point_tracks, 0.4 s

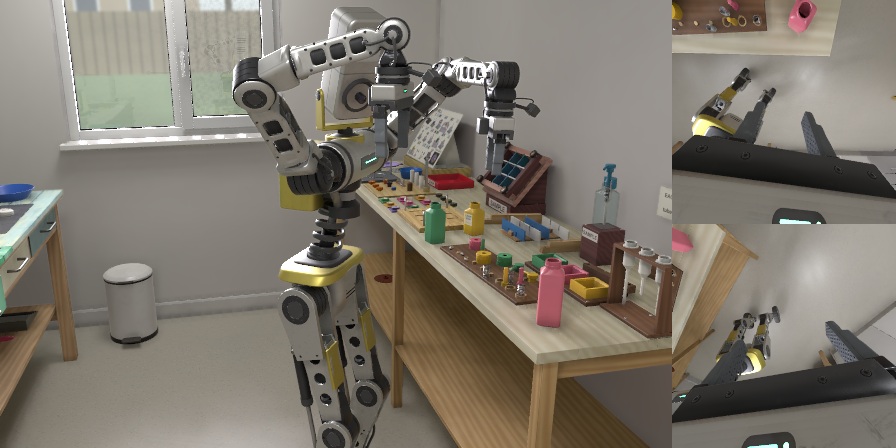R 110 -152 1227, 1 96 28, -42 26 -87, 110. L 366 -132 1463, -3 96 28, 0 28 -96, 52. Base. Camera 1534, -1 -96 -28
0: (392.3, 82.4, 1.193)
1: (402.6, 140.3, 1.283)
2: (379.4, 150.7, 1.171)
10: (497.8, 114.3, 1.429)
11: (496.3, 169.5, 1.428)
12: (488.8, 163.4, 1.498)
base: (0.000, 0.000, 0.000)

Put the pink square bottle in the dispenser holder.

0: (392.1, 82.3, 1.193)
1: (402.4, 140.3, 1.284)
2: (379.2, 150.6, 1.171)
10: (521.0, 143.5, 1.451)
11: (525.6, 197.6, 1.449)
12: (502.6, 191.5, 1.509)
